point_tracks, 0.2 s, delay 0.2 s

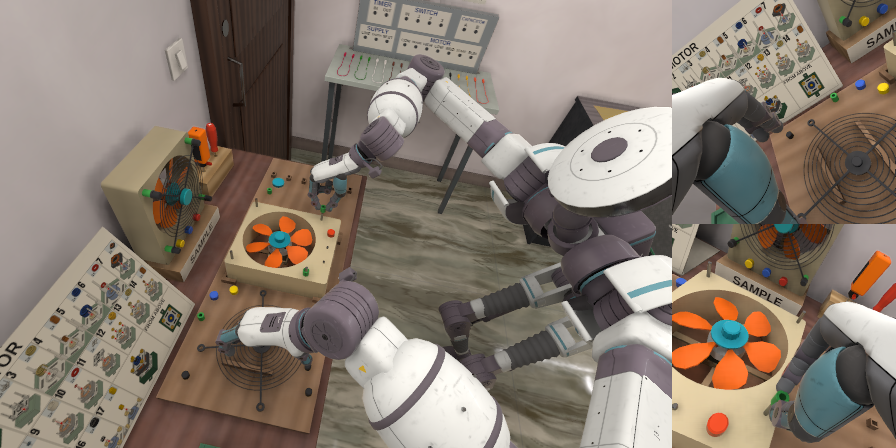R -34 -54 1016, -14 75 65, -98 -21 4, 0, tips 21 44 153, 24 74 154, 9 55 79. L -127 239 683, -11 66 74, 98 21 -3, 119, tips 22 14 152, 30 -130 154, 6 -130 154. Base. Camera 1697, 11 -66 -74
0: (328.4, 167.9, 0.939)
1: (326.5, 204.7, 1.016)
2: (319.5, 203.2, 1.017)
3: (0.021, 0.044, 0.153)
4: (0.024, 0.074, 0.154)
5: (0.009, 0.055, 0.079)
10: (266.7, 319.7, 0.594)
11: (304.0, 356.9, 0.681)
12: (232.9, 340.9, 0.685)
13: (0.022, 0.014, 0.152)
14: (0.030, -0.130, 0.154)
15: (0.006, -0.130, 0.154)
base: (0.000, 0.000, 0.000)

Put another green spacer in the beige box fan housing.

0: (328.2, 171.0, 0.944)
1: (326.0, 207.4, 1.021)
2: (319.1, 205.9, 1.022)
3: (0.024, 0.054, 0.150)
4: (0.025, 0.064, 0.151)
5: (0.009, 0.056, 0.078)
10: (266.6, 319.7, 0.594)
11: (304.0, 356.9, 0.681)
12: (232.8, 340.9, 0.685)
